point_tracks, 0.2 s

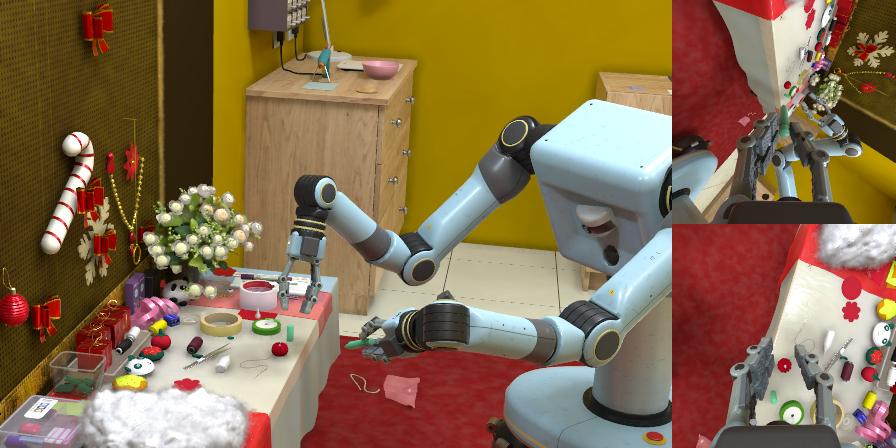R -80 163 2009, -17 98 -7, -96 -18 -22, 29. L 58 202 1782, -48 20 85, -53 -84 -10, 14. Camera 883, 4 -95 -30
0: (304.9, 246.0, 2.017)
1: (306.2, 308.6, 2.014)
2: (282.1, 304.5, 2.004)
10: (406.4, 332.1, 1.680)
11: (363.5, 331.6, 1.780)
12: (373.9, 348.1, 1.784)

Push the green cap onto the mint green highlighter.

0: (305.2, 243.1, 2.063)
1: (302.5, 303.8, 2.071)
2: (279.2, 298.6, 2.061)
10: (415.4, 333.4, 1.689)
11: (373.4, 329.4, 1.790)
12: (378.0, 339.6, 1.793)
